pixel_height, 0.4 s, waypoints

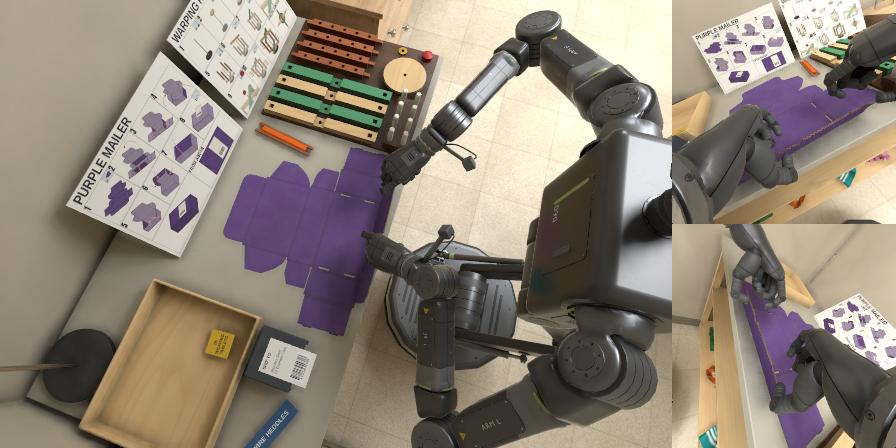R 152 913 399, -18 98 -12, -80 -22 -55, 28, tips 16 17 107, 16 76 107, 6 43 74, -10 41 66, -22 39 59. L 116 919 255, 1 93 37, 91 14 -40, 19, tips 17 -23 106, 17 -71 107, 7 -44 74, -10 -40 66, -22 -39 60. Base. Camera 999, 0 95 31, 100 0 0

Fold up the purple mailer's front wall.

R393188086500500500501t500500500i500501500m500500500r500500500l500500500 L374244039495499490493t500495500i500505500m500500500r500500500l501500500 B500500500
